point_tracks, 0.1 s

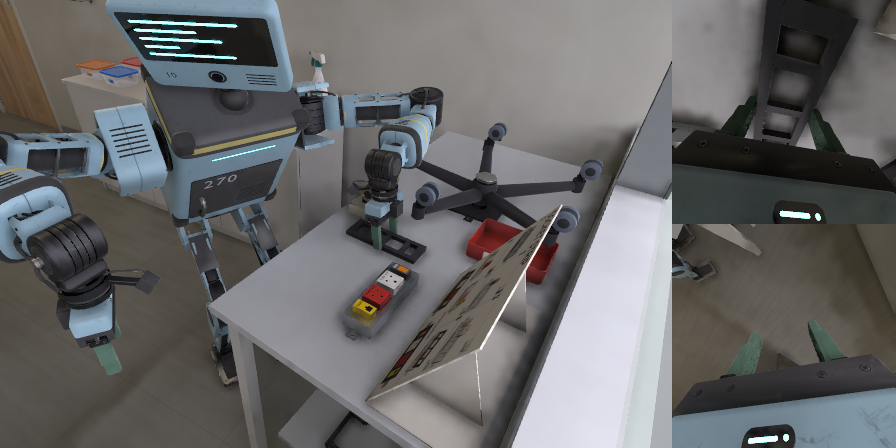R -361 201 675, -3 82 57, 40 53 -75, 65. L 131 35 1107, 9 85 51, 59 -46 66, 71. Base. Camera 681, 2 -82 -58
0: (88.6, 293.5, 0.606)
1: (111.8, 328.2, 0.707)
2: (111.8, 367.9, 0.643)
10: (383.3, 196.1, 1.046)
11: (393.1, 228.2, 1.137)
12: (375.5, 244.7, 1.077)
base: (0.000, 0.000, 0.000)

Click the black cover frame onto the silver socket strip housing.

0: (88.5, 293.5, 0.606)
1: (111.7, 328.2, 0.706)
2: (111.7, 367.9, 0.643)
10: (381.2, 192.6, 1.035)
11: (390.3, 226.1, 1.124)
12: (374.3, 240.8, 1.070)
